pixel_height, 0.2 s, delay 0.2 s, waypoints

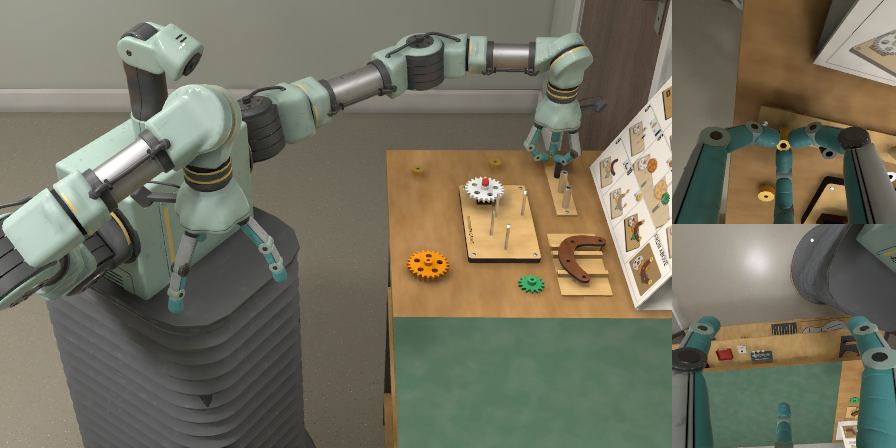R -163 852 967, 0 100 0, 59 0 81, 142, tips 0 -82 147, 71 41 147, -71 41 147. L 434 1145 1636, 0 100 0, 68 0 -73, 10, tips 0 13 133, 12 -7 133, -11 -6 134. Base. Camera 1163, 0 63 78, 100 1 0

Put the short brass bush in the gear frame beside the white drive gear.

R218268311500500500500 L550158018500500500490t500497497i495502496m505503495 B500500500
